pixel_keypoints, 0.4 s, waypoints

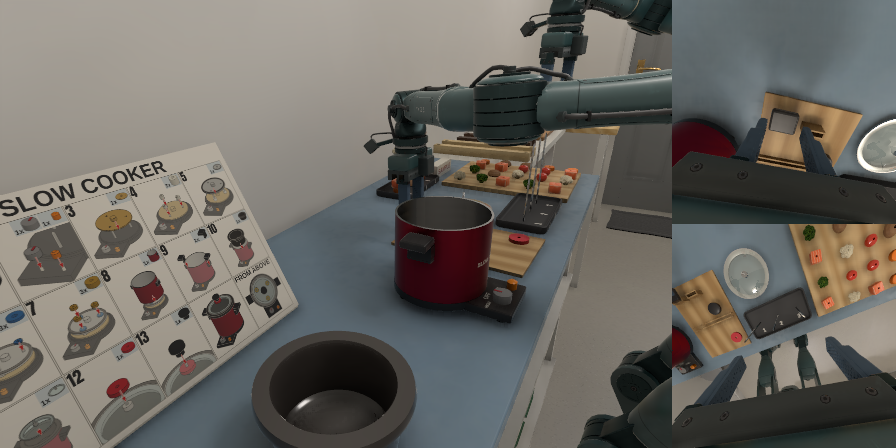R 479 -288 928, 4 92 38, 70 -30 65, 110. L 161 -34 898, 8 93 35, 59 -32 74, 46. Base. Camera 399, -4 -92 -38

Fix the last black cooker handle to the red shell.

R725214500 L572411513580486512566501512 B500500500
